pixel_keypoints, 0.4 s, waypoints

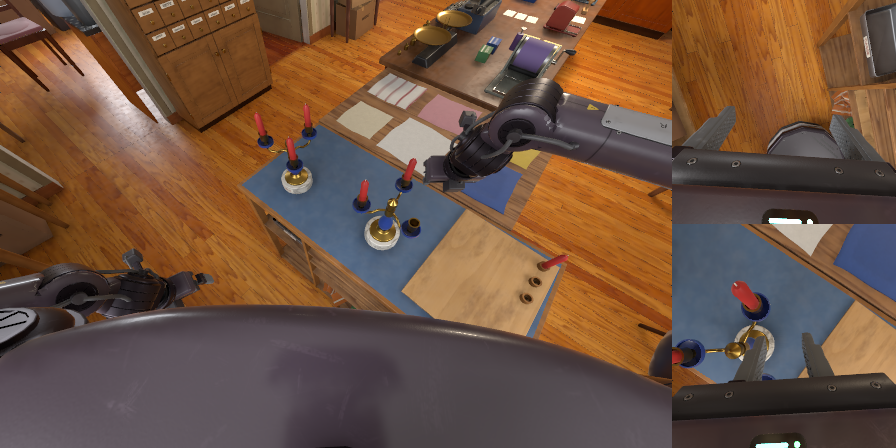R 252 -109 603, 5 5 100, 100 1 -5, 40. L -377 170 604, -16 23 96, 86 -44 25, 110. Base. Camera 1534, 0 -48 -88

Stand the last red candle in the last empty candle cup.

R677460526637470524661478514 L324603499375580499323619499 B500500500
